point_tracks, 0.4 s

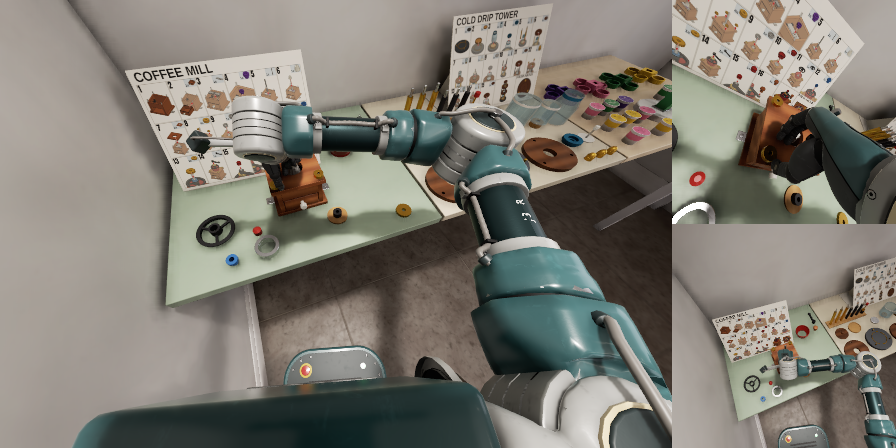R -132 -111 535, 0 54 84, -8 -84 54, 30, tips 14 23 124, 24 69 125, 7 68 125, -10 40 66, -21 39 59. Base. Camera 511, 0 -54 -84
0: (267.2, 132.3, 0.434)
1: (279.2, 184.5, 0.521)
2: (280.5, 169.2, 0.548)
3: (0.014, 0.023, 0.124)
4: (0.024, 0.069, 0.125)
5: (0.007, 0.068, 0.125)
6: (-0.010, 0.040, 0.066)
7: (-0.021, 0.039, 0.059)
base: (0.000, 0.000, 0.000)

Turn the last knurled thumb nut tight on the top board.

0: (252.6, 133.8, 0.432)
1: (267.1, 185.5, 0.520)
2: (268.8, 170.8, 0.546)
3: (0.015, 0.026, 0.124)
4: (0.024, 0.068, 0.125)
5: (0.007, 0.069, 0.126)
base: (0.000, 0.000, -0.001)
